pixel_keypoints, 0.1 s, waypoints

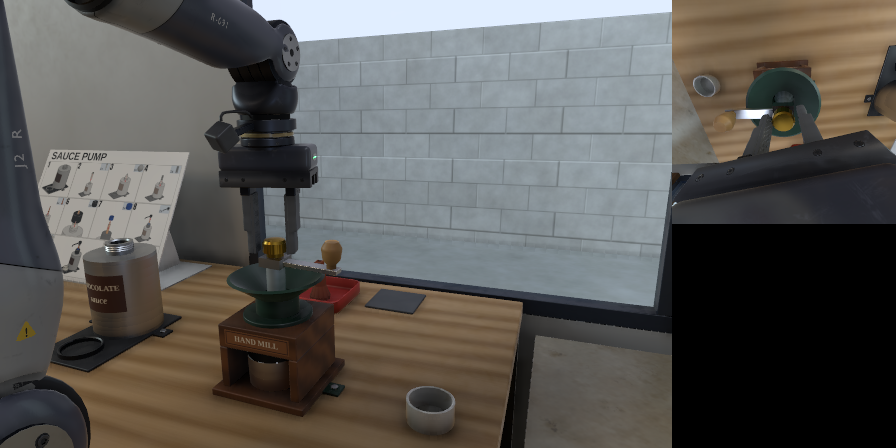R -78 23 621, 2 97 24, -99 -2 17, 37. Camera 1157, -2 -97 -23

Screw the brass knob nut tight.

R432383501460528501416527501
